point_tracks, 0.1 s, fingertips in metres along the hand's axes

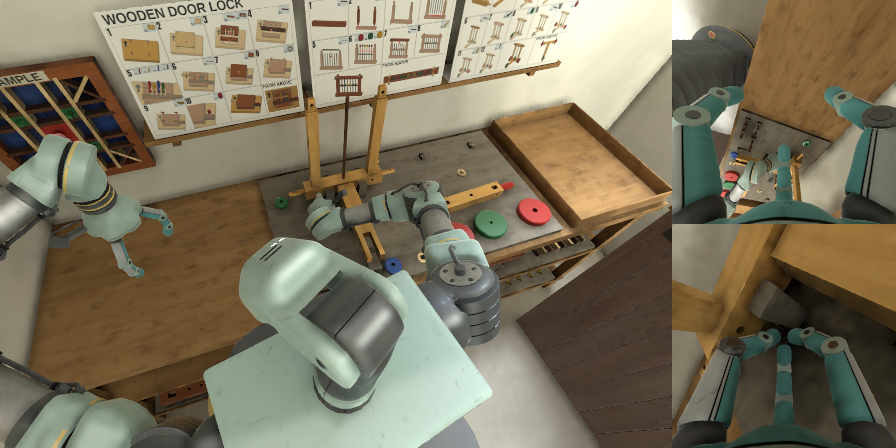R -46 -62 1161, -4 -26 97, 26 93 26, 11, tips 0 -14 147, 12 7 147, -12 7 147. L -406 46 700, -2 56 83, -96 -25 15, 100, tips 0 58 147, 50 -29 147, -50 -29 147. Base. Camera 1780, 2 -56 -83
0: (321.7, 212.8, 1.045)
1: (320.5, 200.5, 1.157)
2: (323.0, 209.1, 1.165)
3 thumb: (0.000, -0.014, 0.147)
4 index: (0.012, 0.007, 0.147)
5 middle: (-0.012, 0.007, 0.147)
10: (108.2, 211.0, 0.601)
11: (114.6, 238.0, 0.709)
12: (164.8, 253.0, 0.691)
13 thumb: (0.000, 0.058, 0.147)
14 index: (0.050, -0.029, 0.147)
15 middle: (-0.050, -0.029, 0.147)
base: (0.000, 0.000, 0.000)

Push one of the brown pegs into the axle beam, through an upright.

0: (321.1, 212.6, 1.052)
1: (320.3, 200.5, 1.164)
2: (322.7, 209.0, 1.172)
3 thumb: (0.000, -0.013, 0.147)
4 index: (0.011, 0.006, 0.147)
5 middle: (-0.011, 0.007, 0.147)
10: (108.3, 211.1, 0.600)
11: (114.5, 238.0, 0.709)
12: (165.0, 253.2, 0.690)
13 thumb: (0.000, 0.059, 0.147)
15 middle: (-0.051, -0.029, 0.147)
